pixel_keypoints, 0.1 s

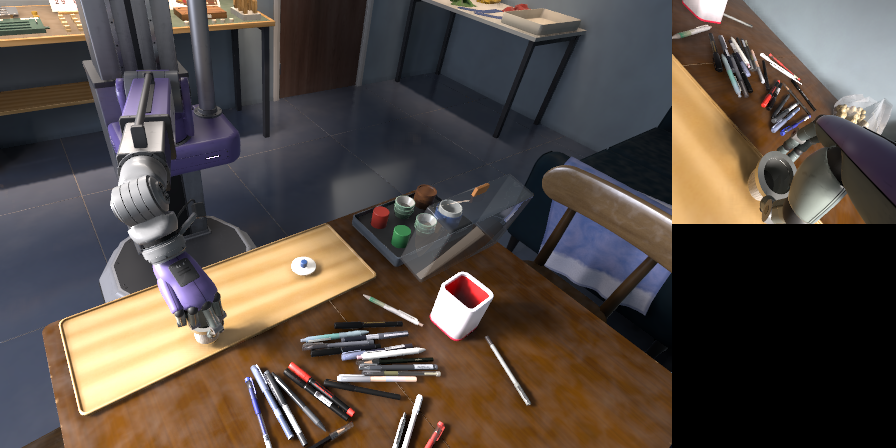R -231 165 724, -10 76 65, 73 50 -47, 51, tips 15 14 122, 24 80 123, 6 80 122, -8 30 74, -17 31 65. Base. Camera 682, 10 -76 -64

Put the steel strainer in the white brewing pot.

R364540469362600468381629477t501513498i499490499m500491499r500499496l501499496 B500500500
